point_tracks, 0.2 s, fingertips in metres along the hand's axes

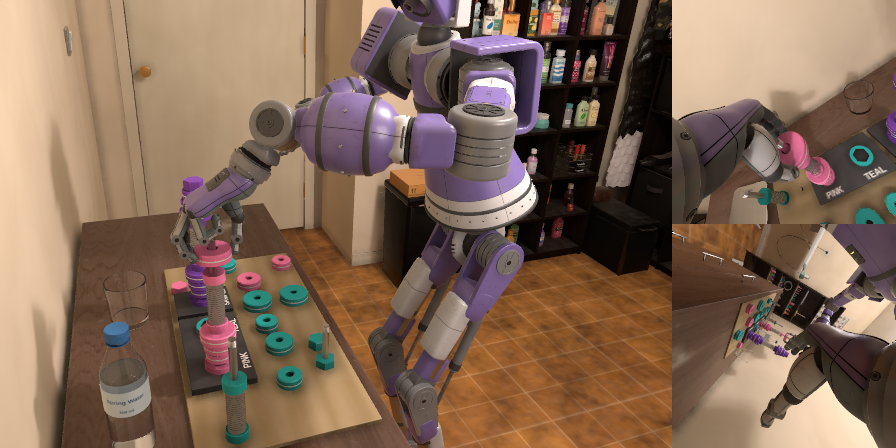R -174 -213 1571, -80 36 -48, 59 35 -72, 96, tips 15 -12 123, 21 106 124, 4 106 125, -13 107 122. L -194 40 913, -2 91 42, 94 -12 32, 49, tips 15 -15 124, 24 -79 126, 6 -78 125, -10 -43 55. Base. Camera 677, 3 -91 -42
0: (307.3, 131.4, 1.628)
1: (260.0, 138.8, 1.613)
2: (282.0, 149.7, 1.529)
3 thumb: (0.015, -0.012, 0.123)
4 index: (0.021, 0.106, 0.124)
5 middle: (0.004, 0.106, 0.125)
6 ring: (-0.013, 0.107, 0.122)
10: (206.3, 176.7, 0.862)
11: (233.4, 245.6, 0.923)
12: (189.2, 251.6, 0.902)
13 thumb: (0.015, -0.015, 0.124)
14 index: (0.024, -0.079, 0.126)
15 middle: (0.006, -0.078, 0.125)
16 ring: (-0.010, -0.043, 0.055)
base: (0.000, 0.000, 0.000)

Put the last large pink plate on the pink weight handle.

0: (307.4, 131.3, 1.629)
1: (260.1, 138.7, 1.613)
2: (282.1, 149.6, 1.529)
10: (207.5, 187.7, 0.869)
11: (230.0, 255.9, 0.929)
12: (194.7, 260.9, 0.911)
13 thumb: (0.016, -0.018, 0.124)
14 index: (0.024, -0.077, 0.125)
15 middle: (0.006, -0.077, 0.125)
